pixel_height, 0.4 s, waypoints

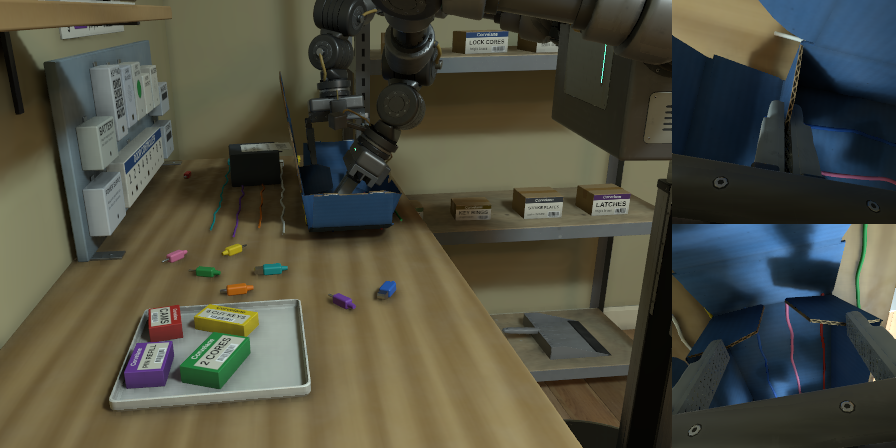R 3 287 1245, 7 98 -17, 99 -4 16, 100. L -12 326 1021, -57 82 -5, -8 0 100, 3. Base. Camera 371, -1 33 94, 100 2 0

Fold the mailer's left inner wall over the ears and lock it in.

R337160073501500502493 L332201054500501499521 B500500500
